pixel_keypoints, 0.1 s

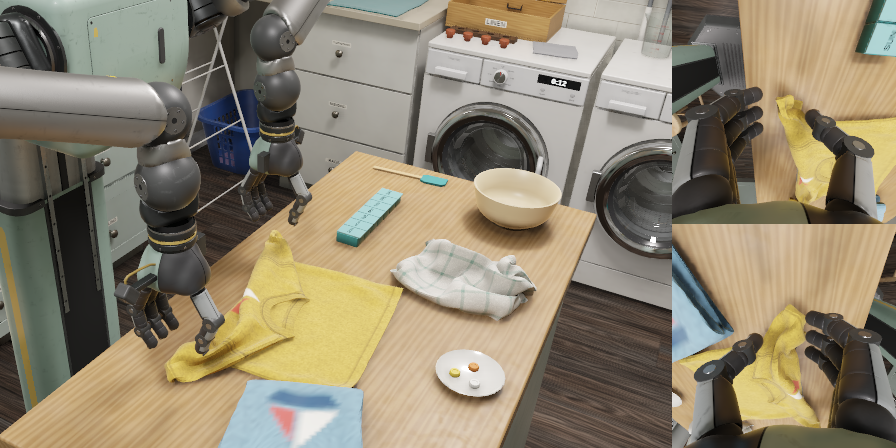R -208 150 981, -3 87 49, -89 -25 38, 48, tips 0 -33 145, 23 32 147, 0 32 146, -23 32 147. L -106 -22 1310, -4 87 50, 89 26 -37, 47, tips 0 33 145, 23 -32 146, 0 -32 147, -23 -32 147. Base. Camera 708, 6 -86 -50

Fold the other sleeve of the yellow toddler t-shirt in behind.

R342544493369671494326644497t500500500i500500500m500500500r500500500 L444383494460483495424468494t500500500i500500500m500500500r500500500 B500500500
